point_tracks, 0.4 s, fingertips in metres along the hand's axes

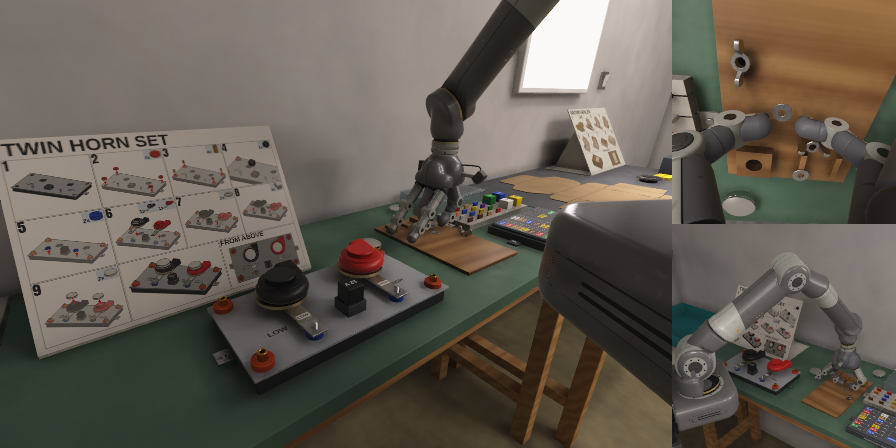R 243 5 837, 0 93 36, -79 22 -58, 22, tips 0 -24 158, 30 124 157, 0 21 160, -30 125 157. Camera 327, 0 -93 -36
0: (440.5, 176.6, 0.794)
1: (440.2, 223.3, 0.849)
2: (429.6, 227.0, 0.825)
3 thumb: (0.000, -0.024, 0.158)
4 index: (0.030, 0.124, 0.157)
5 middle: (0.000, 0.021, 0.160)
6 ring: (-0.030, 0.125, 0.157)

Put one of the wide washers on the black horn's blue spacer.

0: (440.1, 182.8, 0.799)
1: (439.9, 228.7, 0.854)
2: (429.1, 232.7, 0.830)
4 index: (0.030, 0.125, 0.157)
